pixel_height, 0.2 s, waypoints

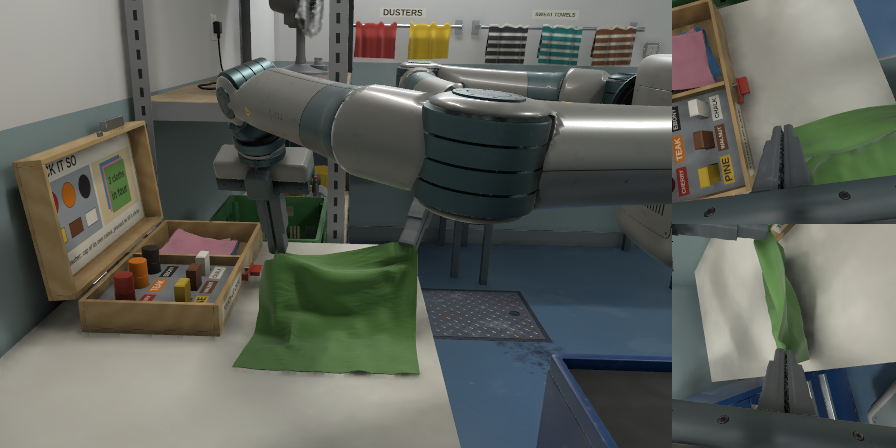R 117 291 819, -38 70 -60, 37 71 59, 2. L -85 300 826, 7 91 40, 99 -1 -16, 2. Base. Camera 426, 0 31 95, 100 -1 0

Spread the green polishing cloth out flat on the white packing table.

R408248112498500502501 L281250102493498502501 B500500500
